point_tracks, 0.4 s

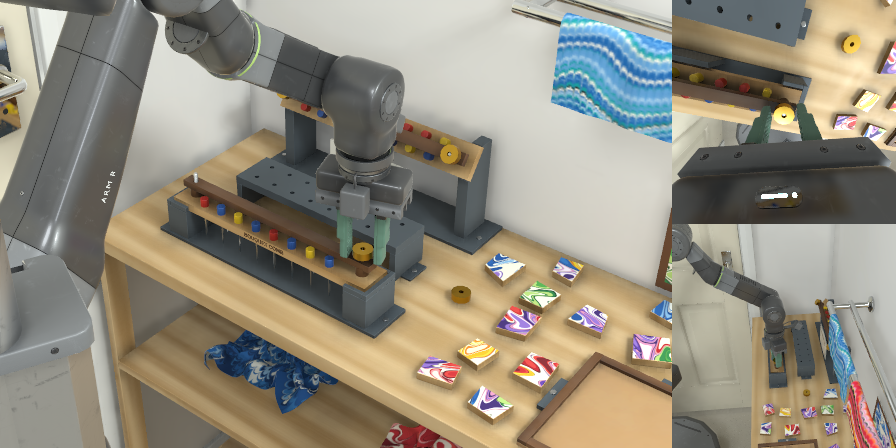R 34 33 1427, 0 82 57, 94 20 -28, 34. Camera 944, 1 -82 -57
0: (363.4, 168.7, 1.359)
1: (341.9, 244.2, 1.435)
2: (382.0, 253.1, 1.420)

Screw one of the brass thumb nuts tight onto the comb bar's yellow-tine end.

0: (363.4, 168.2, 1.358)
1: (344.0, 255.2, 1.414)
2: (378.6, 241.1, 1.440)
